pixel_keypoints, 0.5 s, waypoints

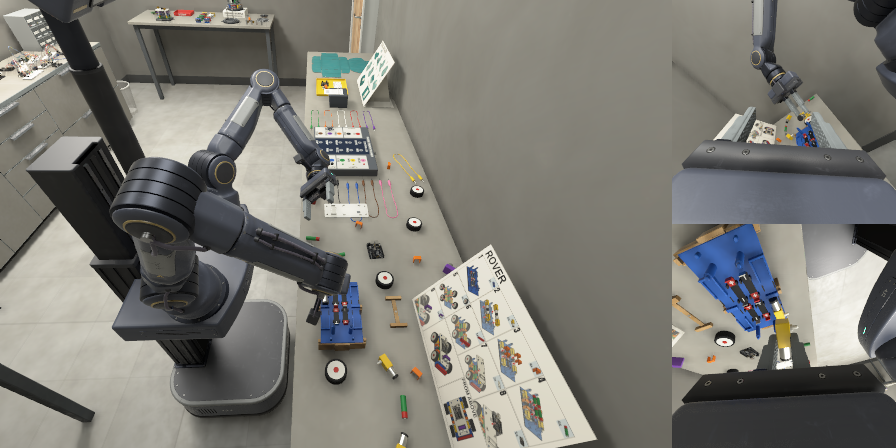R -33 158 809, -7 28 96, -97 -22 -1, 18. L -49 -47 870, 6 71 -70, -74 51 45, 80. Base. Camera 853, 4 -70 -71

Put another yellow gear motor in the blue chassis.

R490581552492619511485619510 L481435500 B500500500
